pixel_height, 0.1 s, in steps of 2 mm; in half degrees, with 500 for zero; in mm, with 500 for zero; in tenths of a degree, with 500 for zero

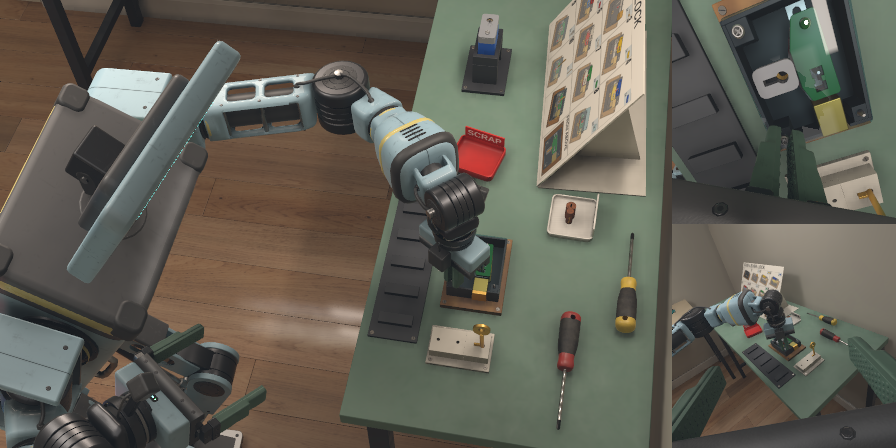R -235 1100 596, 70 29 65, 68 1 -74, 110. L 66 1462 940, 0 100 0, 69 0 -72, 8. Base. Camera 2355, -7 81 59, 100 9 0

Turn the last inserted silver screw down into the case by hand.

R224364628 L452276446500560500492
